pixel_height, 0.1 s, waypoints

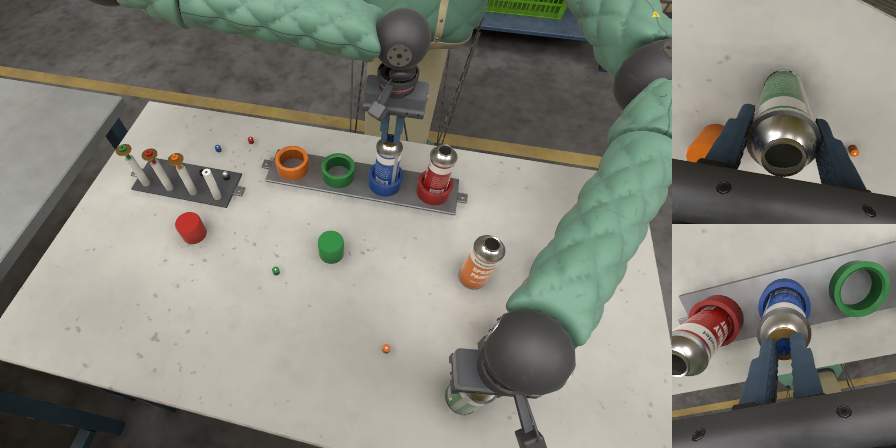R 93 602 579, 0 100 -1, -97 0 24, 13. L 194 662 118, 0 100 0, -100 0 9, 52. Base. Camera 764, -2 85 53, 100 3 0

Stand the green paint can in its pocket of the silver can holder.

R390136157500500500487 L478385115500500500487 B500500500
